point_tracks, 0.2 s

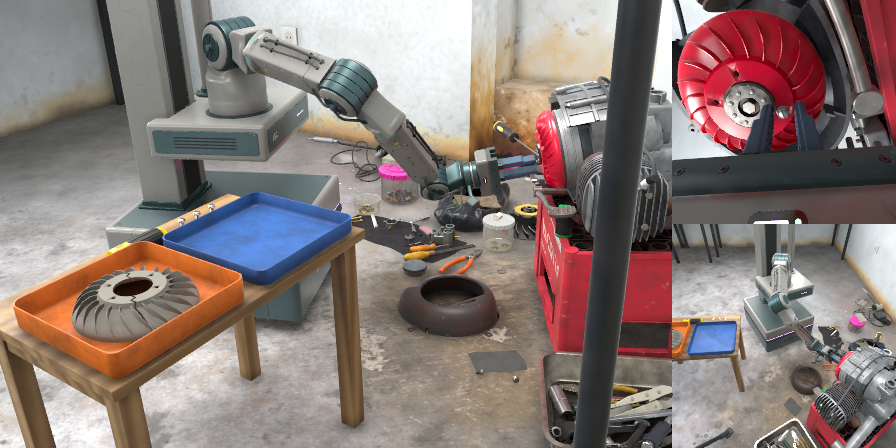R 447 -136 1637, 96 -17 -20, 26 68 69, 21. Base. Camera 952, -6 -91 -42
0: (477.2, 173.4, 1.661)
1: (529.0, 157.2, 1.623)
2: (530.3, 170.3, 1.651)
base: (0.000, 0.000, 0.000)

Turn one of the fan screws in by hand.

0: (477.1, 172.5, 1.663)
1: (528.3, 154.5, 1.633)
2: (530.9, 171.8, 1.642)
